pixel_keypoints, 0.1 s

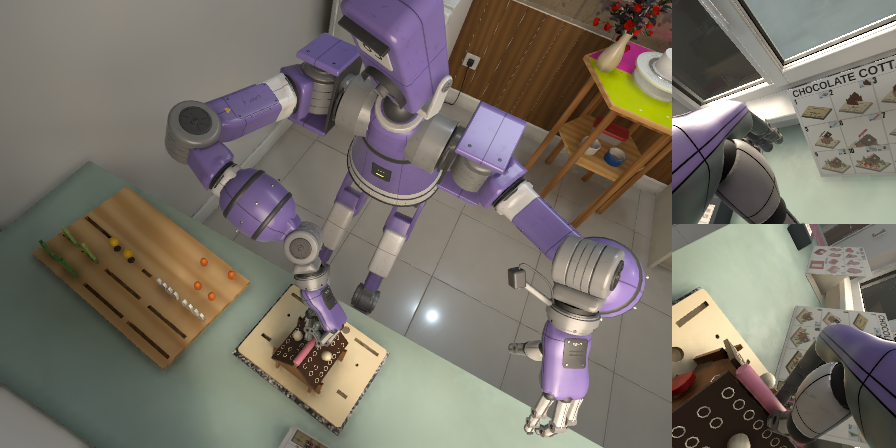R -44 239 931, -39 78 49, 81 54 -22, 2, tips 15 34 124, 16 58 126, 7 44 66, -10 42 58. L 288 248 686, -15 55 82, -3 -83 55, 96, tips 15 12 123, 21 -106 124, 4 -106 125, -13 -107 122. Base. Camera 1057, 14 -55 -82

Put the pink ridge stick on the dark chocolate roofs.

R500611503475667502481673504t501507498i501494498m500500500r500500500 L730705500
